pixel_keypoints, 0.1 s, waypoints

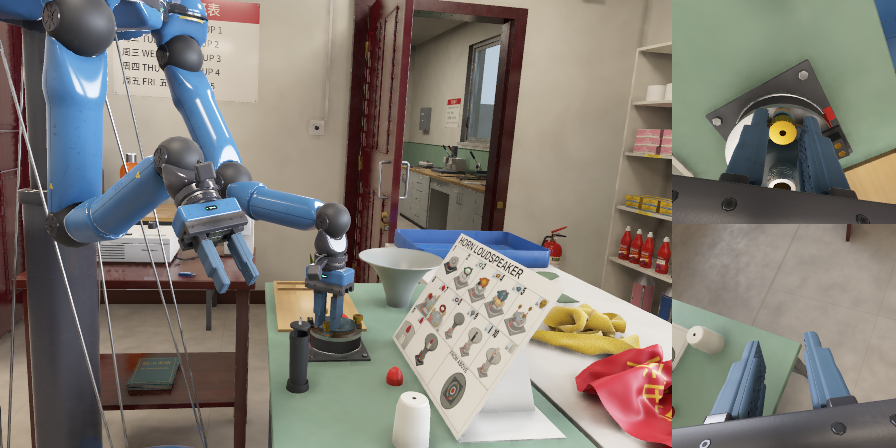R -143 77 740, 48 80 -37, -77 18 -61, 35. L -18 211 1119, -5 98 18, -85 -14 50, 28. Base. Camera 493, 5 -98 -18

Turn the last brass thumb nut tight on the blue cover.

R368480500 L493564500485641496497646504 B500500500
